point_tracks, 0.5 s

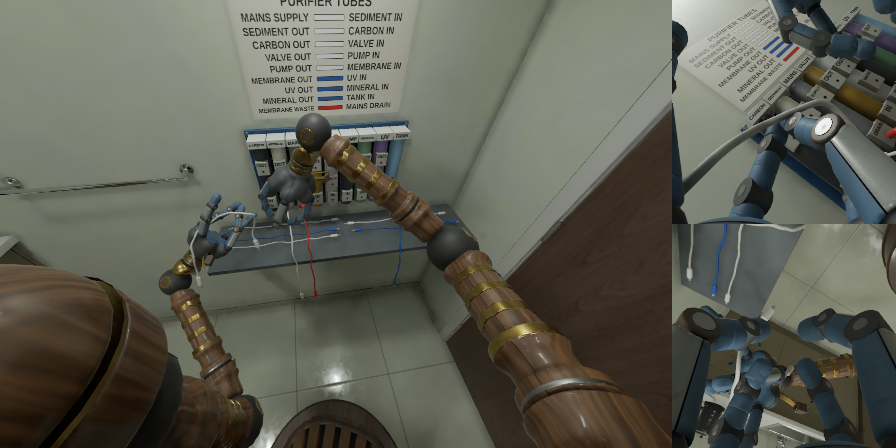R -168 -23 687, -42 65 64, -13 65 -75, 44, tips 0 -32 179, 31 0 178, 0 32 179, -32 0 179. L -305 -48 696, 62 -78 9, 78 60 -14, 0, tips 0 7 180, 116 0 177, 1 -5 182, -115 0 177. Base. Head 15 44. Camera 1586, 0 -72 -70
0: (291.7, 185.8, 0.610)
1: (283.3, 209.1, 0.710)
2: (276.8, 222.1, 0.663)
3: (0.000, -0.032, 0.179)
4: (0.031, 0.000, 0.178)
5: (0.000, 0.032, 0.179)
6: (-0.032, 0.000, 0.179)
10: (211.0, 238.0, 0.685)
11: (239.1, 209.5, 0.694)
12: (234.4, 205.7, 0.697)
13: (0.000, 0.007, 0.180)
14: (0.116, 0.000, 0.177)
15: (0.001, -0.005, 0.182)
16: (-0.115, 0.000, 0.177)
base: (0.000, 0.000, 0.000)
head: (0.263, 0.766)

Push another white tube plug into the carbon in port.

0: (293.3, 195.6, 0.706)
1: (282.5, 223.2, 0.778)
2: (273.0, 228.3, 0.719)
4: (0.032, 0.000, 0.178)
10: (211.0, 238.0, 0.685)
11: (239.2, 209.5, 0.694)
12: (234.5, 205.7, 0.697)
13: (0.000, -0.017, 0.164)
15: (0.000, 0.032, 0.157)
16: (-0.116, 0.000, 0.176)
head: (0.261, 0.767)
